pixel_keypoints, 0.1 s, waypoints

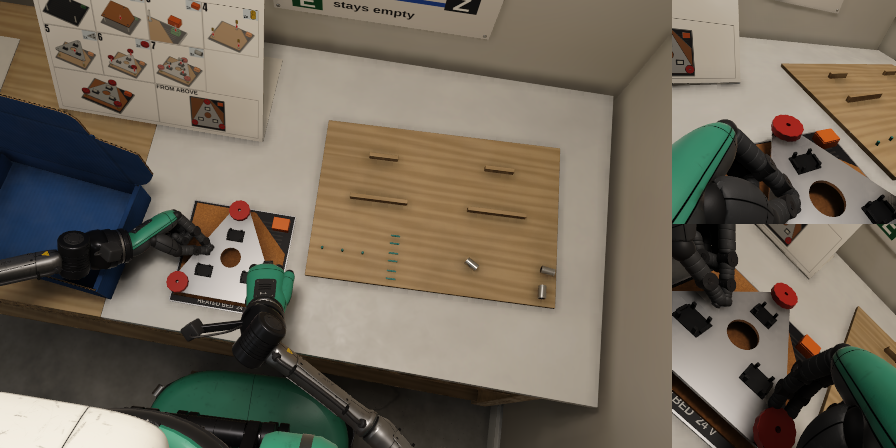R -125 125 1110, 0 31 95, -1 -95 31, 30, tips 13 22 124, 24 66 125, 7 68 125, -10 43 56, -22 42 51. L -238 45 1145, 74 45 49, -36 89 -28, 0, tips 17 -46 123, 17 -53 126, 6 -45 63, -10 -43 56, -22 -42 51. Base. Camera 1146, 0 -31 -95

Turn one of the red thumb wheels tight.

R419587505422624506433597502t502512498i498493498m500492498r500500500l500500500 L312494507368546508371531509t505464476i509543471m500500500r500500500l500500500 B500500500
